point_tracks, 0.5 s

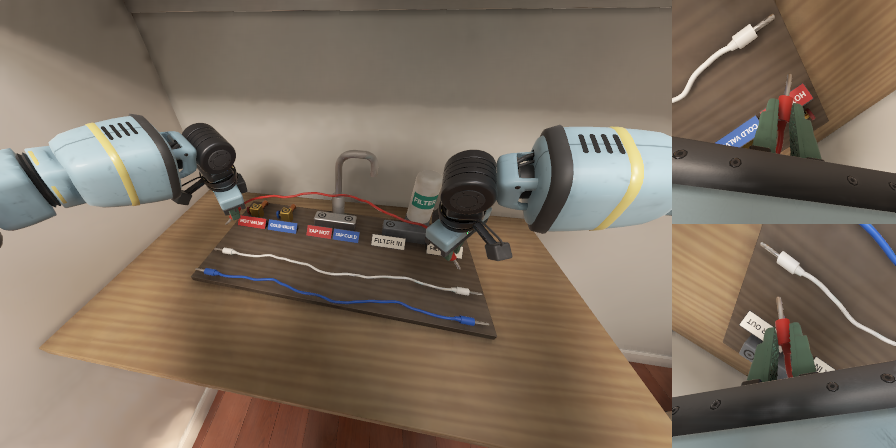R 250 59 489, 27 57 77, -80 58 -15, 14. L -269 -31 590, -16 52 84, -54 -76 36, 14. Base. Head -3 41. Camera 483, 0 -75 -66
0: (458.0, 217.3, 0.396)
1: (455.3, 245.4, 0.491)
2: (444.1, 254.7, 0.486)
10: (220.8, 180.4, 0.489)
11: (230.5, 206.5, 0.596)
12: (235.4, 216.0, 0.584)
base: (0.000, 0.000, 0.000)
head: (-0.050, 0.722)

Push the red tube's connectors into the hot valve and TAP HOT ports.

0: (444.3, 217.7, 0.379)
1: (434.5, 240.7, 0.486)
2: (425.9, 244.1, 0.486)
10: (211.0, 177.4, 0.479)
11: (231.7, 201.8, 0.592)
12: (236.6, 206.2, 0.587)
